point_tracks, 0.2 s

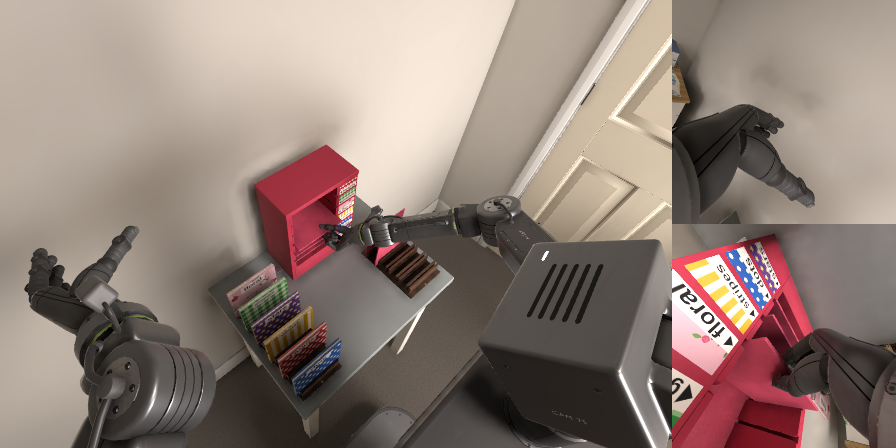R -40 13 1098, -92 -37 16, -14 66 74, 0, tips 12 33 104, 22 44 106, 6 45 105, -8 34 49, -17 32 46. L -272 25 401, -20 -71 68, 96 -28 -1, 81, tips 13 10 103, 18 -89 104, 3 -89 105, -11 -90 102, -24 -88 86. Base. Camera 1076, 4 -60 -80
0: (358.9, 242.4, 1.079)
1: (322.1, 225.2, 1.091)
2: (321.3, 229.6, 1.105)
3: (0.012, 0.033, 0.104)
4: (0.022, 0.044, 0.106)
5: (0.006, 0.045, 0.105)
6: (-0.008, 0.034, 0.049)
7: (-0.017, 0.032, 0.046)
10: (49.3, 349.0, 0.320)
11: (129.5, 232.9, 0.401)
12: (41.4, 258.5, 0.401)
13: (0.013, 0.010, 0.103)
14: (0.018, -0.089, 0.104)
15: (0.003, -0.089, 0.105)
16: (-0.011, -0.090, 0.102)
17: (-0.024, -0.088, 0.086)
base: (0.000, 0.000, 0.000)

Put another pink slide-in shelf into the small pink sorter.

0: (353.8, 237.1, 1.088)
1: (317.3, 220.1, 1.100)
2: (316.6, 224.5, 1.115)
3: (0.015, 0.056, 0.094)
4: (0.018, 0.034, 0.102)
5: (0.005, 0.036, 0.100)
6: (-0.008, 0.033, 0.049)
7: (-0.017, 0.033, 0.046)
10: (49.1, 349.4, 0.319)
11: (129.4, 233.1, 0.400)
12: (41.2, 258.7, 0.401)
